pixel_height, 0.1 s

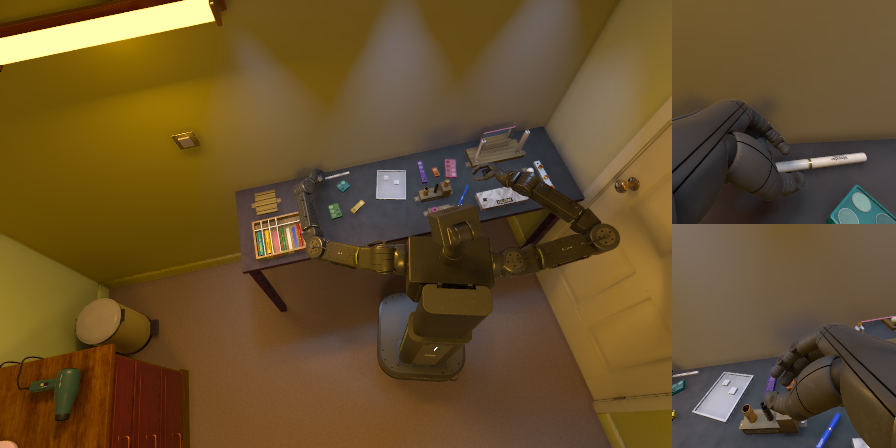R 436 1320 868, -81 58 6, 7 0 100, 14, tips 13 26 104, 20 52 105, 5 52 106, -9 33 56, -18 33 50. L -176 1546 1046, 67 70 26, 37 -1 -93, 12, tips 13 -22 105, 12 -57 105, 6 -37 62, -8 -34 55, -18 -33 50. Base. Camera 1586, -8 89 45, 100 8 0

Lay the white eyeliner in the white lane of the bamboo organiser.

R474174267500500500501t500500500i500500500m500500500r500500500l500500500 L328174041501504500499t500500500i500499501m500500500r500500500l500499499 B500500500
